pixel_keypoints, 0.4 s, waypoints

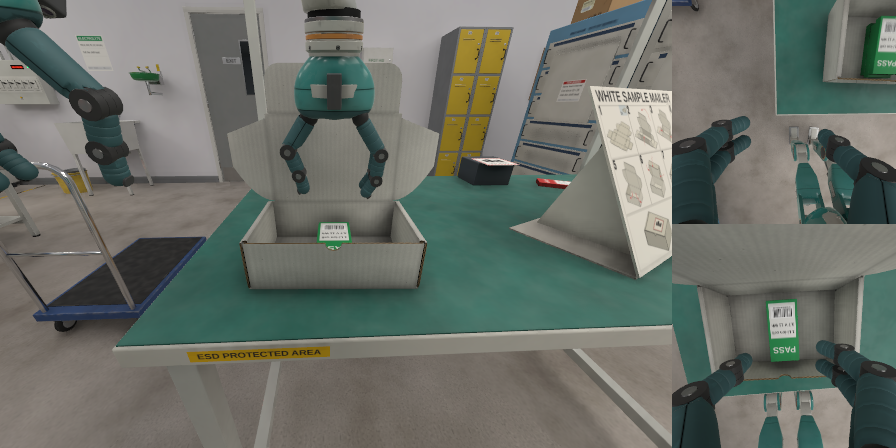R -2 -56 342, 0 83 56, 100 0 0, 70, tips 0 -44 145, 12 43 146, -12 43 147. L -226 -46 199, 1 83 55, 100 0 -2, 74, tips 0 46 146, 12 -45 146, -12 -45 146. Base. Head 0 26. Camera 238, 0 -90 -43

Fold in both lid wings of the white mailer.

R558231425518397437556395483t500518500i500482500m500482500 L161125712299375640255376706t500482500i500518500m500518500
